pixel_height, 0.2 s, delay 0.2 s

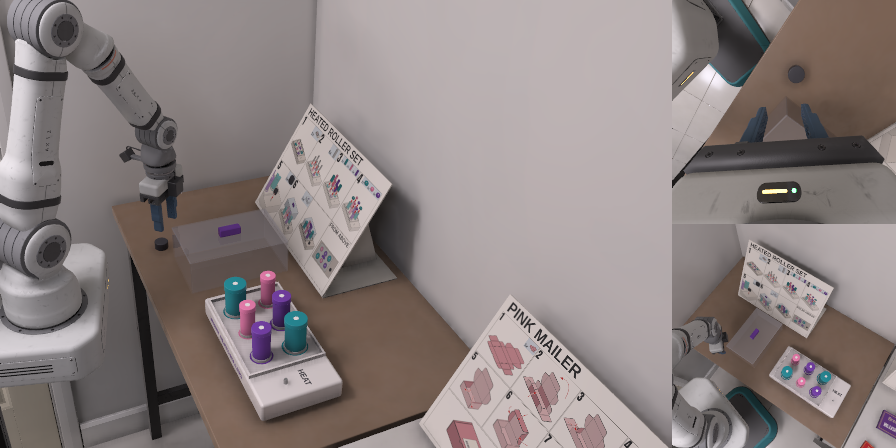R -337 981 1454, 2 100 -1, 33 0 94, 49. Base. Camera 1085, 3 56 83, 100 -5 0

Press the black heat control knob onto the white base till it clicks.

R159230048501508502500 B500500500
